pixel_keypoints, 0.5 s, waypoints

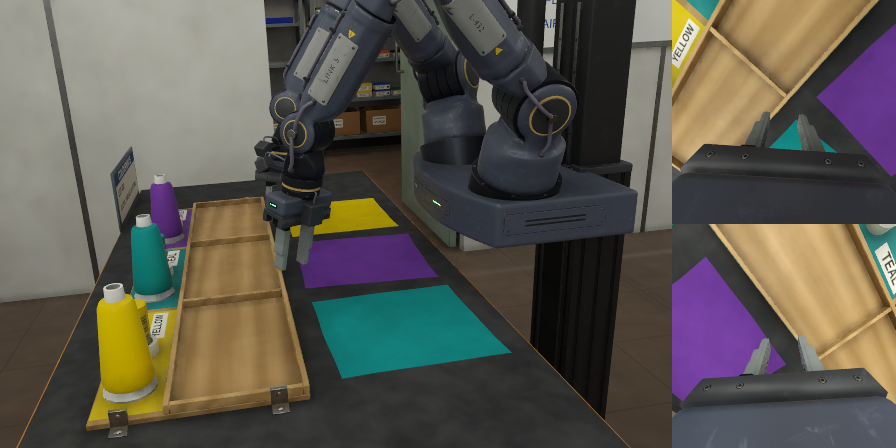R -113 -15 1283, -8 98 19, -93 -15 34, 40. L -75 60 1053, -14 93 35, 69 -16 71, 40. Base. Camera 470, -5 -95 -32

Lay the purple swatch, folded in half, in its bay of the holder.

R504403534518484552493486534 L517442581534532561503538590 B500500500
